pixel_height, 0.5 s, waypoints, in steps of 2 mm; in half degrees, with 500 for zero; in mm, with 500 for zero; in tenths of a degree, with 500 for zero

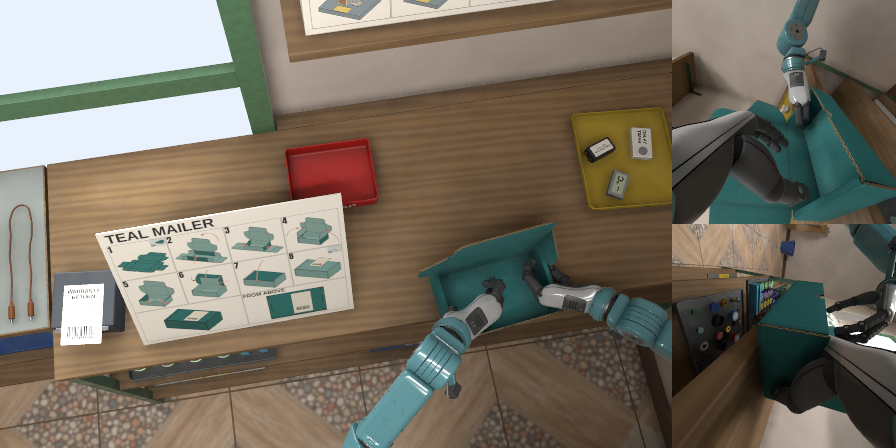R 399 1365 352, -22 53 82, -98 -9 -20, 4, tips 15 39 123, 19 57 124, 5 59 124. L 244 1285 267, -2 87 49, -86 23 -45, 60, tips 15 -10 125, 21 -84 126, 4 -86 125. Base. Camera 2196, 0 95 31, 100 0 0

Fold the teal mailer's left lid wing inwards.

R537266408504500499496t504528486i501484493m500493496 L442305462494453438494t500498500i500503500m500505499 B500500500
